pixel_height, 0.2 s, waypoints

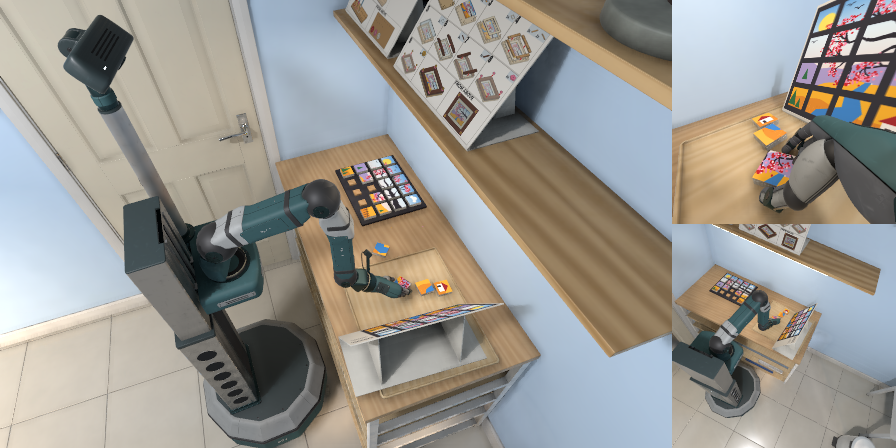R 156 1207 742, 47 71 52, 75 0 -66, 37, tips 15 11 124, 15 83 125, 6 44 74. Base. Camera 1227, -4 76 65, 100 6 0

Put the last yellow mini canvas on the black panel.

R400284018500500500492t500506501i500495500m500500499 B500500500
